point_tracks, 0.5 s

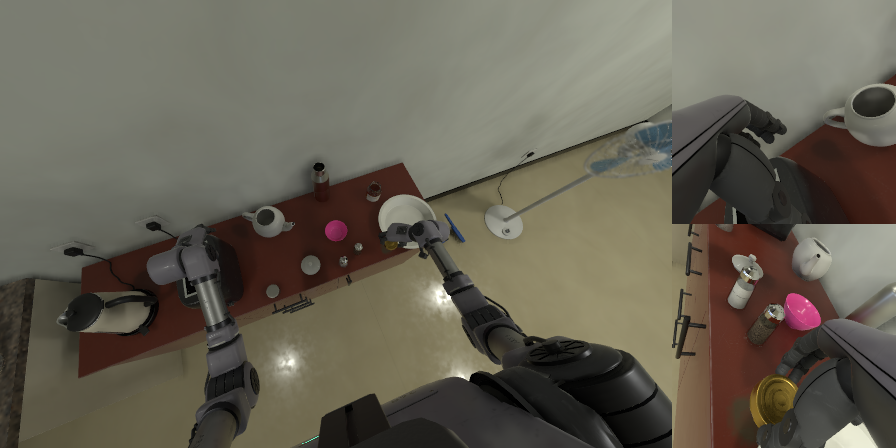R 233 81 948, 0 36 93, -96 -27 11, 52, tips 15 11 124, 23 78 125, 5 79 125, -12 41 58, -27 38 54. L -414 74 751, 0 36 93, 35 87 -34, 96, tips 15 12 123, 26 -105 124, 5 -106 125, -16 -106 122, -40 -102 103. Base. Camera 1003, 0 -36 -93
0: (397.2, 233.0, 0.837)
1: (398.3, 244.5, 0.945)
2: (381.6, 239.8, 0.952)
3: (0.015, 0.011, 0.124)
4: (0.023, 0.078, 0.125)
5: (0.005, 0.079, 0.125)
6: (-0.012, 0.041, 0.058)
7: (-0.027, 0.038, 0.054)
10: (190.0, 233.8, 0.639)
11: (214.6, 261.3, 0.731)
12: (208.9, 229.9, 0.771)
13: (0.015, 0.012, 0.123)
14: (0.026, -0.105, 0.124)
15: (0.005, -0.106, 0.125)
16: (-0.016, -0.106, 0.122)
17: (-0.040, -0.102, 0.103)
base: (0.000, 0.000, 0.000)

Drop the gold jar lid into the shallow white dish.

0: (409.3, 215.8, 0.858)
1: (406.4, 230.4, 0.964)
2: (395.2, 222.8, 0.976)
3: (0.016, 0.030, 0.122)
4: (0.022, 0.069, 0.124)
5: (0.005, 0.069, 0.123)
6: (-0.012, 0.042, 0.056)
7: (-0.027, 0.040, 0.051)
10: (190.0, 233.8, 0.639)
11: (214.5, 261.3, 0.731)
12: (208.8, 229.9, 0.771)
